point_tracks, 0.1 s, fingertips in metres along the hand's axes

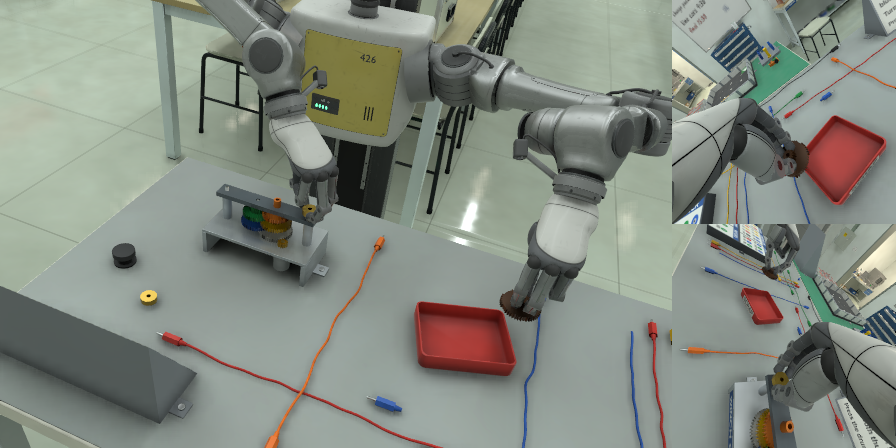R -41 -27 883, -11 78 62, 57 56 -61, 15, tips 16 34 134, 26 65 135, 7 67 135, -11 47 60. L 263 99 770, -11 78 61, 36 -54 76, 9, tips 16 -37 134, 26 -63 136, 7 -61 135, -11 -46 63. Camera 648, 11 -79 -61
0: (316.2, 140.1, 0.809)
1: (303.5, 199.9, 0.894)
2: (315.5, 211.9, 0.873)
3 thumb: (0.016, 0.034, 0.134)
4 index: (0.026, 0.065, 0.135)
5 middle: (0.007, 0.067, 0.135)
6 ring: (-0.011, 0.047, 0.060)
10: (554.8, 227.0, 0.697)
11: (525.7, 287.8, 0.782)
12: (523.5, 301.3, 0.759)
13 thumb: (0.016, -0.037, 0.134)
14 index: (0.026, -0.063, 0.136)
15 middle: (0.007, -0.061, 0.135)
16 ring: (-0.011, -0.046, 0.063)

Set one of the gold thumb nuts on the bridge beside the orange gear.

0: (316.6, 140.4, 0.810)
1: (308.8, 202.6, 0.892)
2: (310.6, 210.3, 0.876)
3 thumb: (0.017, 0.050, 0.129)
4 index: (0.024, 0.058, 0.133)
5 middle: (0.007, 0.060, 0.132)
10: (554.6, 227.0, 0.697)
11: (525.2, 289.9, 0.778)
12: (523.7, 299.1, 0.763)
13 thumb: (0.018, -0.044, 0.132)
14 index: (0.025, -0.058, 0.134)
15 middle: (0.007, -0.058, 0.134)
